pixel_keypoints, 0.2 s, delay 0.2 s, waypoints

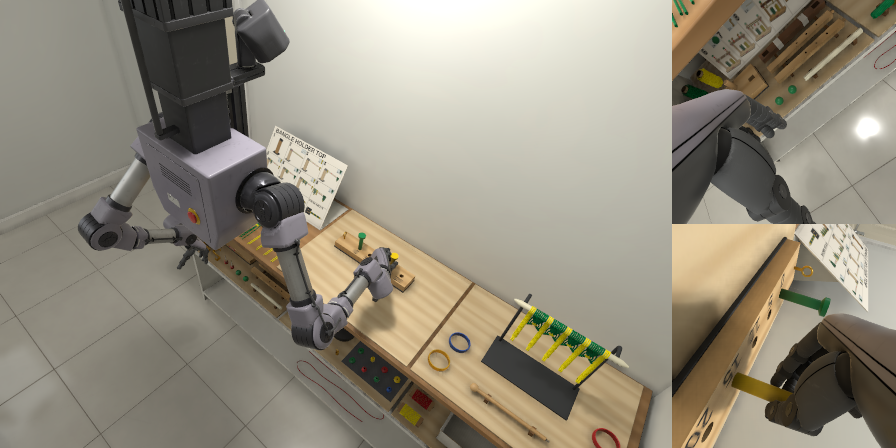R 206 135 1511, 69 -6 72, -60 -59 53, 14, tips 14 28 125, 21 56 126, 5 56 126, -12 43 56, -28 40 51. L -579 158 1635, -36 83 43, -59 15 -79, 96, tips 15 12 123, 26 -105 124, 5 -106 125, -16 -106 122, -40 -102 103. Base. Camera 2012, 7 -72 -69

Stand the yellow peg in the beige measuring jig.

R534559500558558498550546502t500494499i501509500m500509499r500499502l500500502 L363521499344562500369552500 B500500500
